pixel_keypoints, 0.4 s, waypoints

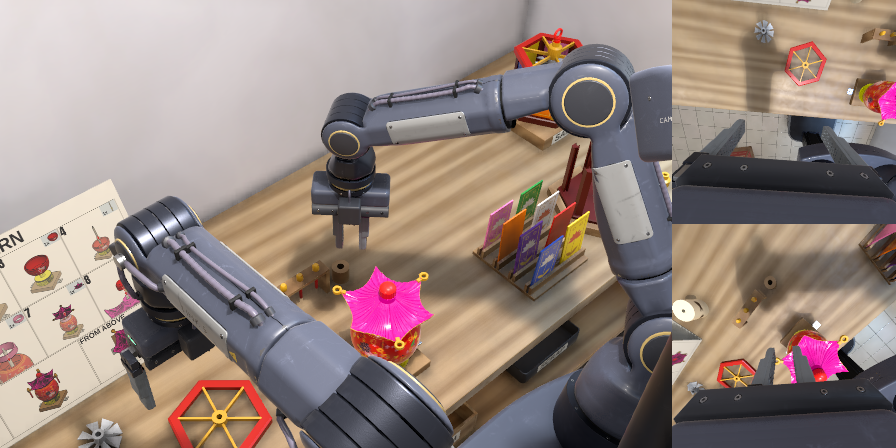R 23 23 1271, 2 69 72, 100 4 -6, 24. L -170 170 976, 1 69 72, 77 -47 44, 110. Base. Camera 1160, -1 -69 -72

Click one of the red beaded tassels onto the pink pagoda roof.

R483426560473501560497511553 L340619500 B500500500
